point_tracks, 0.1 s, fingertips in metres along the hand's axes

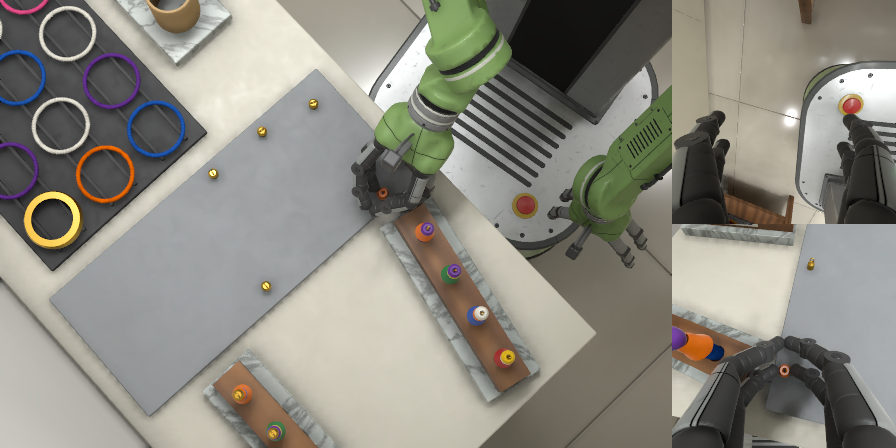R 55 -34 1348, -37 63 68, -82 -57 9, 0, tips 18 -6 147, 18 8 147, -18 15 147, -18 -14 147. L 435 9 1768, 18 25 95, -79 -54 29, 126, tips 18 74 147, 18 -74 147, -18 -74 147, -18 74 147. Base. Camera 2146, 0 -14 -99
0: (417.7, 131.0, 1.266)
1: (384.4, 200.6, 1.348)
2: (371.6, 191.6, 1.349)
3 thumb: (0.018, -0.006, 0.147)
4 index: (0.018, 0.008, 0.147)
5 middle: (-0.018, 0.015, 0.147)
6 ring: (-0.018, -0.014, 0.147)
10: (599.8, 209.7, 1.654)
11: (558.3, 204.9, 1.789)
12: (633.9, 252.2, 1.747)
13 thumb: (0.018, 0.074, 0.147)
14 index: (0.018, -0.074, 0.147)
15 middle: (-0.018, -0.074, 0.147)
16 ring: (-0.018, 0.074, 0.147)
base: (0.000, 0.000, 0.000)

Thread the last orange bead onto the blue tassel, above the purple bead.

0: (417.7, 130.9, 1.266)
1: (384.5, 200.5, 1.347)
2: (371.6, 191.6, 1.349)
3 thumb: (0.018, -0.002, 0.144)
4 index: (0.018, 0.001, 0.143)
5 middle: (-0.018, 0.004, 0.143)
6 ring: (-0.018, -0.003, 0.143)
10: (599.8, 209.8, 1.654)
11: (558.3, 204.9, 1.789)
12: (633.9, 252.2, 1.747)
